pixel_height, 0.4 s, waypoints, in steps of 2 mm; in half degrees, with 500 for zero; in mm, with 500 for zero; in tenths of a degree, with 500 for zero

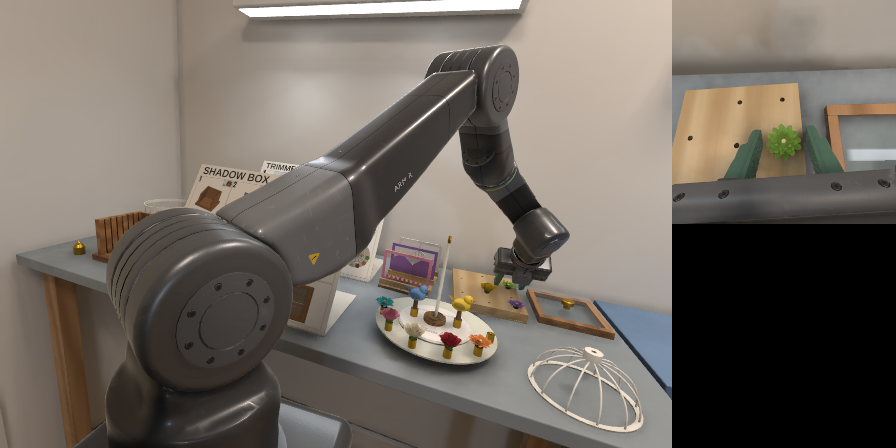R 475 321 796, 19 75 63, 96 0 -29, 47. Base. Camera 1162, 2 25 97, 100 -9 0

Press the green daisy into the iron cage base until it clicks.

R508281420500500501494 B500500500
